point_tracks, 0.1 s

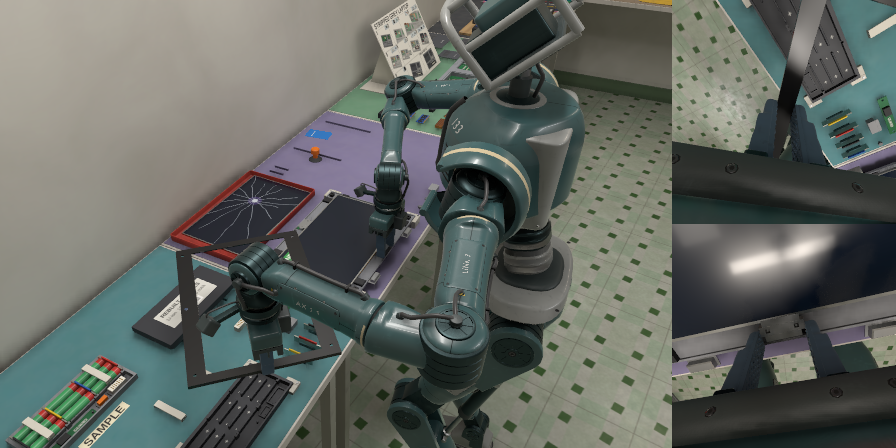R 124 57 1417, 1 80 60, 47 -53 70, 43. L -117 232 952, 1 80 60, -27 -58 77, 16. Base. Camera 937, -1 -80 -60
0: (386.7, 206.8, 1.344)
1: (379.2, 253.0, 1.395)
2: (389.5, 238.9, 1.439)
10: (259.3, 310.3, 0.880)
11: (263.5, 352.7, 0.965)
12: (267.3, 368.9, 0.938)
base: (0.000, 0.000, 0.000)

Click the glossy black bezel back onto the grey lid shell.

0: (386.6, 207.9, 1.346)
1: (380.0, 252.8, 1.400)
2: (388.6, 240.9, 1.437)
10: (259.3, 310.3, 0.880)
11: (264.3, 356.1, 0.959)
12: (266.4, 365.2, 0.944)
